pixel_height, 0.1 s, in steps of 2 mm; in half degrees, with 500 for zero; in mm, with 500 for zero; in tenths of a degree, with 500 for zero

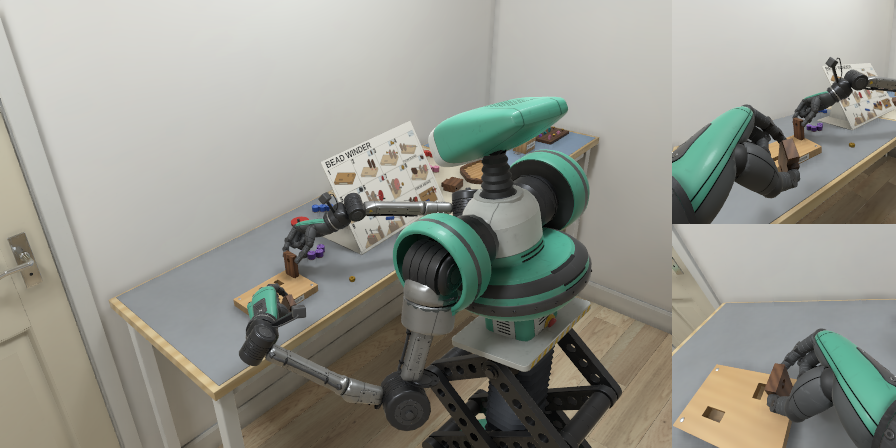R -181 888 1394, -52 67 -53, -70 2 71, 22, tips 15 20 125, 15 70 126, 6 45 63, -10 43 56, -22 42 51. L -166 839 1109, 36 64 67, 41 54 -74, 22, tips 14 -22 124, 15 -72 125, 6 -45 63, -10 -43 56, -22 -42 51. Base. Camera 1773, -3 50 87, 100 6 0

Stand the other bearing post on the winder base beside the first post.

R291255442500500500485t501514497i501486497m500500501r500499500l500500500 L287303467500500500485t501487498i501512498m500501500r500500500l500500500
